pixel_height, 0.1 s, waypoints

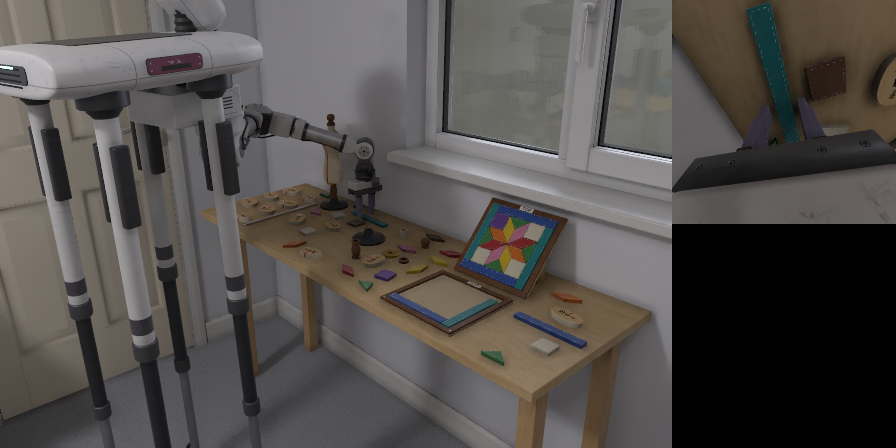R 76 718 1938, 0 100 0, -82 0 -57, 38. Base. Camera 741, -1 36 93, 100 4 0

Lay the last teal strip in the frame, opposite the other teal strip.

R365212020500500500482 B501501500
